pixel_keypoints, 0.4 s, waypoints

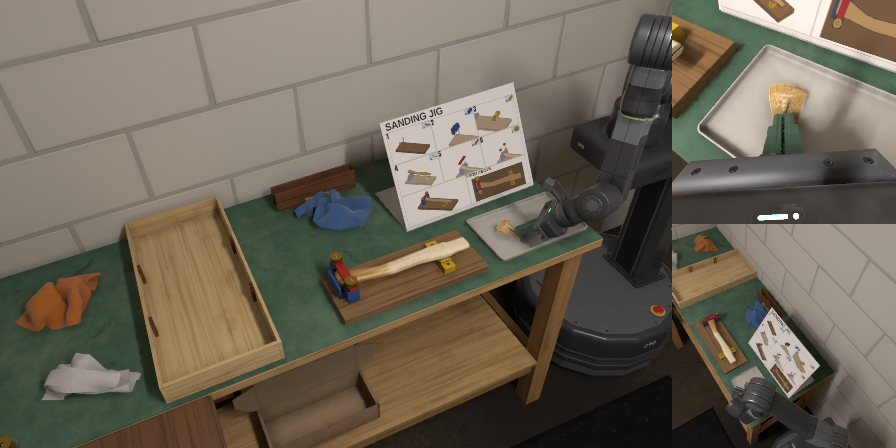R 484 16 1483, -56 30 77, 53 -59 61, 2. Base. Camera 1050, -7 -75 -66

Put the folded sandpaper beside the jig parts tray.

R721486500679516494686499506 B500499500
